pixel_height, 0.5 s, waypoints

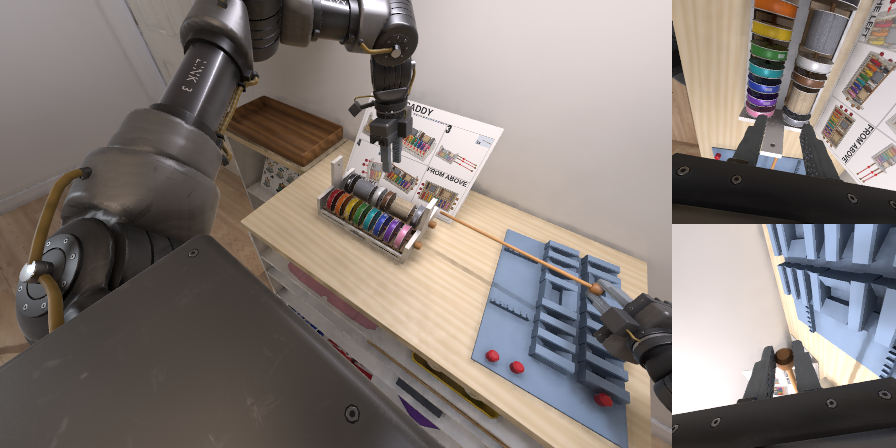R 531 476 222, 22 39 89, -26 91 -33, 21. L 141 388 528, 16 98 -12, 61 0 79, 40. Base. Head 40 50. Camera 625, 0 77 64, 100 0 0

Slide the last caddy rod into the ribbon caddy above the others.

R596289149500500500491 L391162236 B500500500 E500500
